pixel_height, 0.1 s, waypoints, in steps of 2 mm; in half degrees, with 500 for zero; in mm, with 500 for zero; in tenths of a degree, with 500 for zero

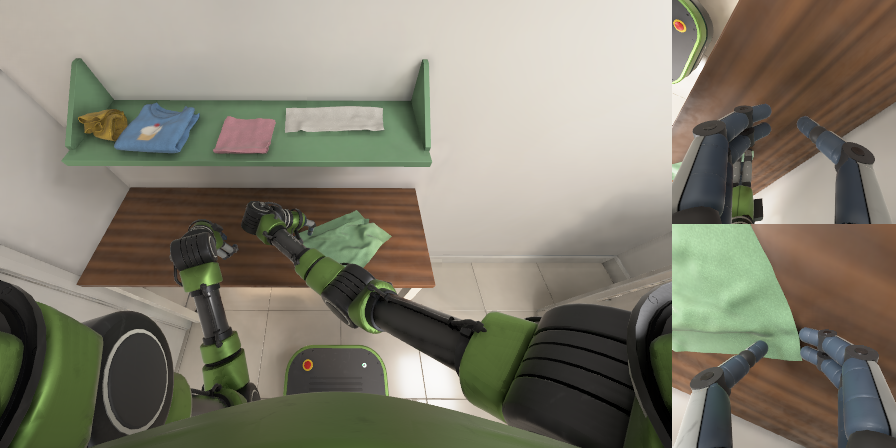R -118 787 431, 17 98 10, -87 20 -45, 34, tips 0 -26 146, 12 25 146, -12 25 147. L -338 695 357, 5 95 31, -60 -22 77, 28, tips 0 23 146, 12 -22 146, -12 -22 147. Base. Camera 1617, 0 85 52, 100 0 0

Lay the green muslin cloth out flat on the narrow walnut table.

R300235422501501501501t500499500i500501500m500500500 L226242461500500500490t500497500i500501500m500502500 B500499500
